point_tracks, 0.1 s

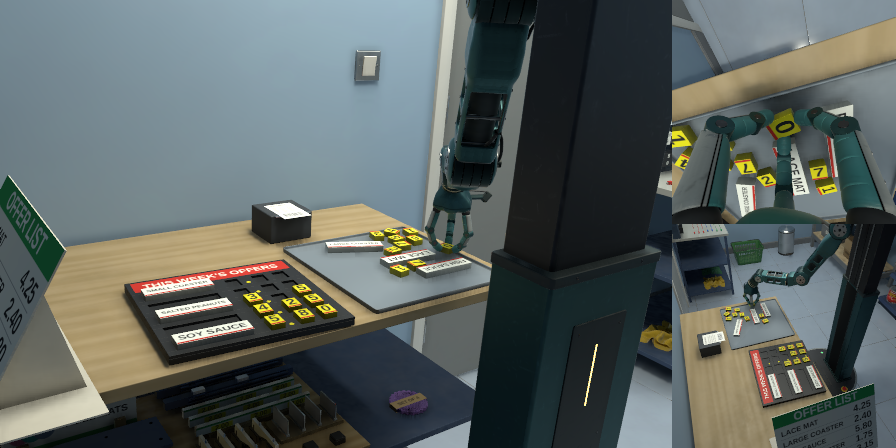R 275 51 1649, -5 95 32, -23 30 -93, 29, tips 0 -23 152, 19 11 151, -20 12 152. Base. Camera 1377, 5 -95 -32
0: (452.0, 196.9, 1.610)
1: (447.6, 240.5, 1.671)
2: (446.2, 247.1, 1.626)
3: (0.000, -0.023, 0.152)
4: (0.019, 0.011, 0.151)
5: (-0.020, 0.012, 0.152)
base: (0.000, 0.000, 0.000)

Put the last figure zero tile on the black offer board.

0: (451.0, 190.8, 1.607)
1: (445.3, 235.9, 1.660)
2: (443.9, 240.1, 1.628)
3: (0.000, -0.014, 0.148)
4: (0.008, 0.005, 0.146)
5: (-0.008, 0.004, 0.146)
